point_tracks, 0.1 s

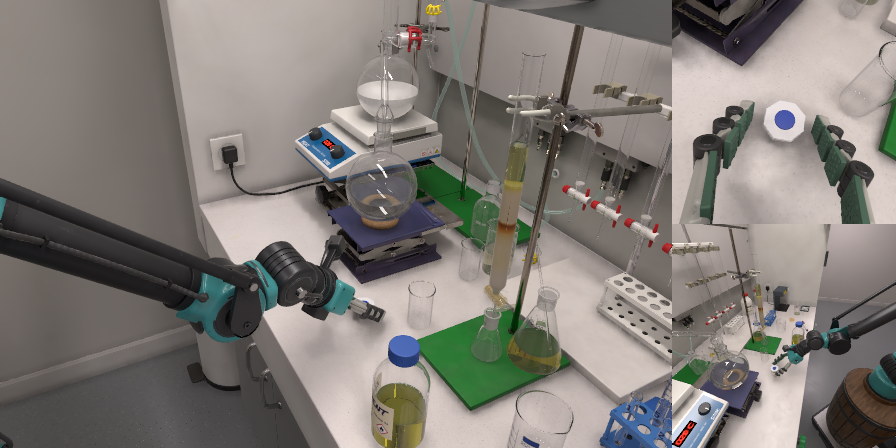R 47 151 1023, 48 30 82, 75 35 -57, 65. Camera 696, -1 -85 -53
0: (328.8, 291.1, 0.924)
1: (343.4, 294.5, 1.047)
2: (378.5, 314.2, 0.999)

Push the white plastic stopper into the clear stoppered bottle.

0: (329.0, 290.8, 0.924)
1: (351.9, 298.9, 1.035)
2: (370.3, 309.4, 1.009)
